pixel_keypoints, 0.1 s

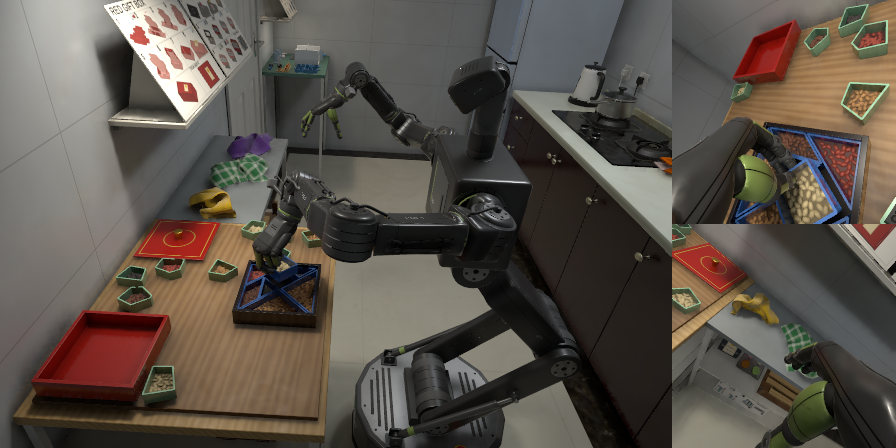R -46 -298 1501, -4 84 54, -100 -6 1, 96, tips 15 -12 123, 21 106 124, 4 106 125, -13 107 122, -28 104 102. L -160 106 1119, 2 81 58, 73 -41 55, 0, tips 15 -40 124, 23 -54 125, 6 -53 125, -10 -43 56, -22 -41 51. Base. Camera 798, 4 -84 -54

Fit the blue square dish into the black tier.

R486312500503367500468364500 L430505501438559501432566502t502485494i499507497m500507497r500500500l500500500 B500500500
